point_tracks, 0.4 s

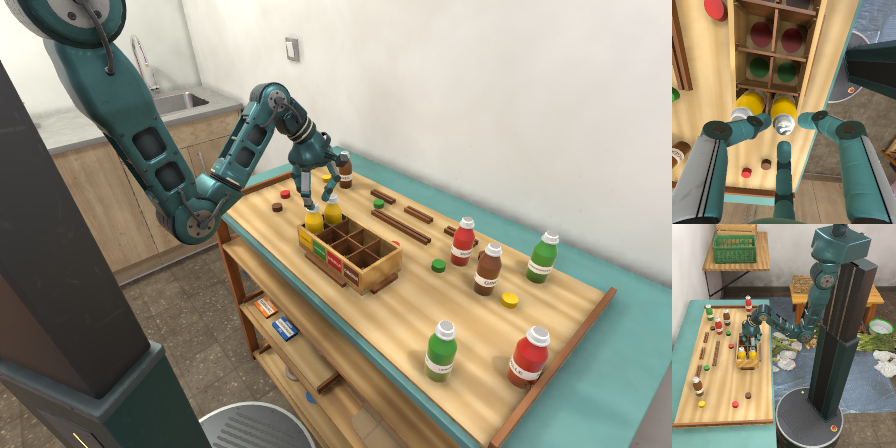R -52 -62 828, 3 82 57, -95 21 -24, 36, tips 0 -26 153, 24 14 152, -22 13 152. Base. Camera 577, -4 -82 -57
0: (309.1, 148.7, 0.760)
1: (324.3, 194.5, 0.835)
2: (301.4, 199.0, 0.822)
3: (0.000, -0.026, 0.153)
4: (0.024, 0.014, 0.152)
5: (-0.022, 0.013, 0.152)
base: (0.000, 0.000, 0.000)

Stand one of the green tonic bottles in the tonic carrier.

0: (328.7, 157.5, 0.693)
1: (344.3, 207.6, 0.765)
2: (317.8, 210.3, 0.760)
3: (0.000, -0.027, 0.153)
5: (-0.023, 0.014, 0.152)
